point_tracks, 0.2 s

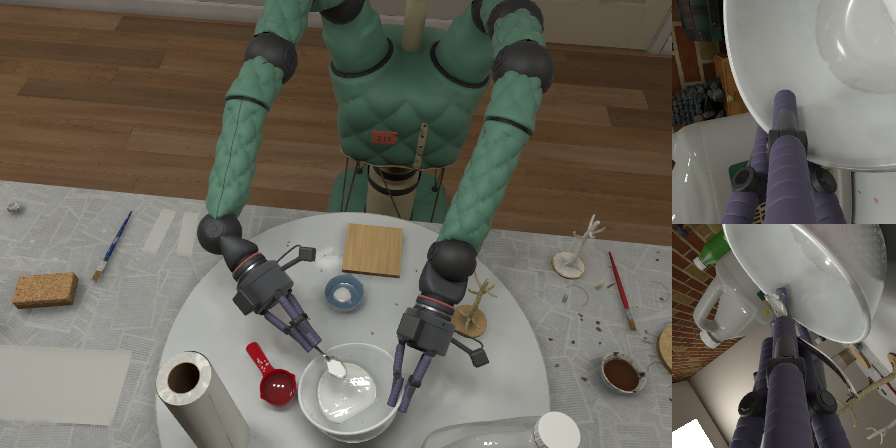R -41 193 896, 66 73 -18, -20 39 90, 8. L 102 283 861, -36 92 -13, -37 -1 93, 11. Camera 966, 1 -59 -81
0: (264.1, 285.3, 0.917)
1: (311.7, 338.1, 0.884)
2: (309.0, 341.5, 0.909)
10: (425.3, 329.5, 0.877)
11: (395.0, 398.2, 0.875)
12: (404.2, 404.3, 0.847)

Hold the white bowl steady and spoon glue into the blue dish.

0: (264.3, 285.4, 0.917)
1: (311.8, 338.2, 0.884)
2: (309.2, 341.5, 0.908)
10: (429.6, 336.9, 0.871)
11: (398.2, 404.2, 0.876)
12: (406.8, 411.1, 0.851)
